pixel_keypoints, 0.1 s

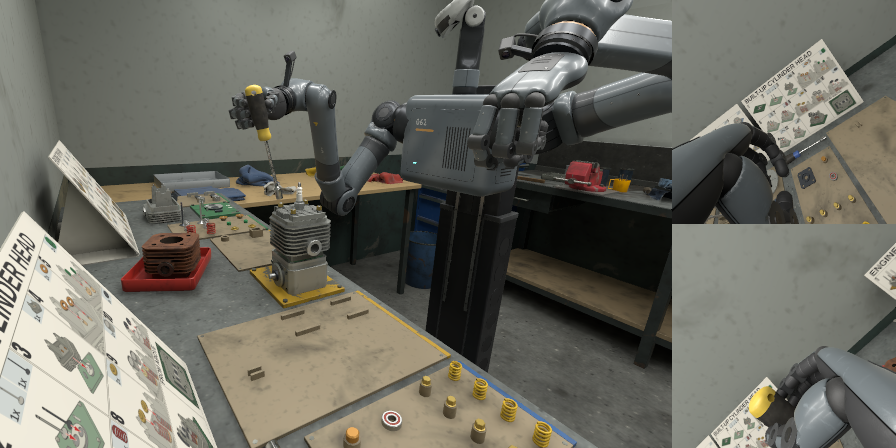R -154 -228 713, 23 41 -88, -96 23 -15, 25, tips 17 25 123, 25 66 125, 6 66 125, -14 64 121. L 200 -64 441, -3 96 29, 77 -16 62, 6, tips 17 -30 108, 25 -62 109, 6 -44 75, -13 -40 66. Base. Camera 379, 4 -95 -29

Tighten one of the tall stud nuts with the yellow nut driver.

R418314502427323501412328504t506546478i498473489m500486495r501491497 L683256500669417497661419503t500500500i500501500m500501500r500500499 B500500500
